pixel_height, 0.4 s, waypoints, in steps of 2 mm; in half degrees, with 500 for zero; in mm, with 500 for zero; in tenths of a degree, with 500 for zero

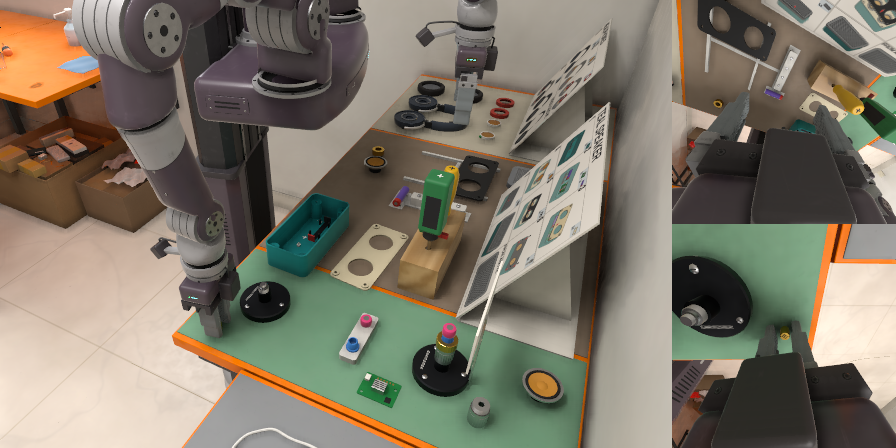R -199 648 562, 0 100 -1, -26 -1 -97, 23. L 246 411 905, 0 100 0, -20 0 -98, 94. Base. Camera 1462, 0 61 79, 100 0 0

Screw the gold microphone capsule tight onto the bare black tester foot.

R216321408501500500477 L461105526 B501500500
